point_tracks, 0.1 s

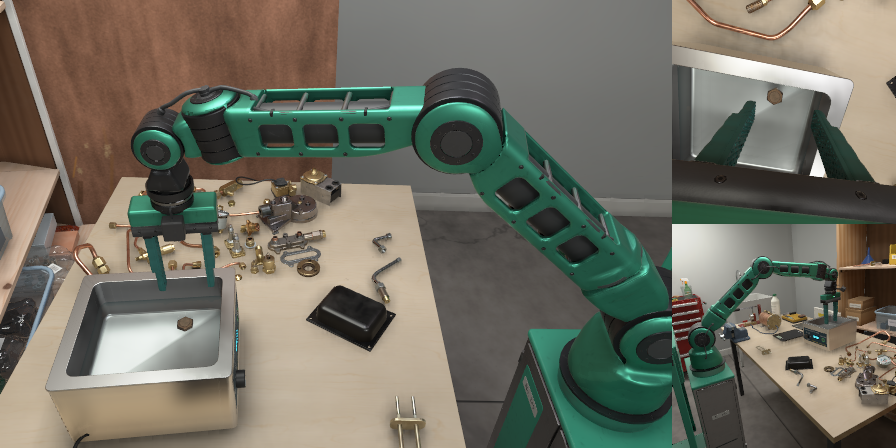R -257 96 922, -4 79 62, 99 -7 15, 69. Camera 830, 4 -79 -62
0: (176.0, 223.9, 0.848)
1: (158.8, 280.8, 0.915)
2: (212.2, 276.5, 0.928)

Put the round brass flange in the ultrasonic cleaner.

0: (200.8, 201.0, 0.867)
1: (182.2, 258.8, 0.933)
2: (234.2, 254.3, 0.948)
